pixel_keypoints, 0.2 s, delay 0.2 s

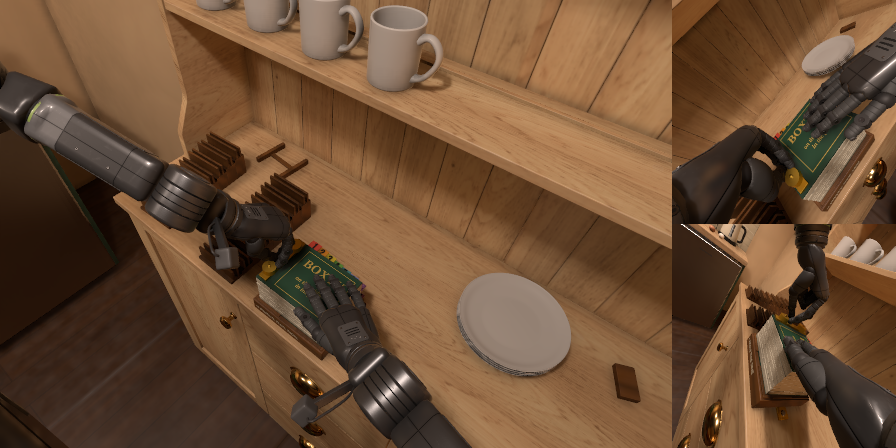R -7 197 704, -12 43 90, -34 -87 37, 30, tips 56 104 74, 27 143 97, 6 154 102, -18 145 97, -40 123 85. L -110 64 730, -3 65 76, -86 37 -35, 0, tips 9 -52 117, 24 -55 125, 8 -57 126, -10 -43 56, -22 -42 51. Base. Camera 726, 3 -65 -76

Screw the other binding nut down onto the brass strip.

R502651518498696512491666507t500500500i500499501m498478518r500499501l500500500 L429486502429559499442551502t509484492i496519492m497521489r500501500l500500500 B500500500
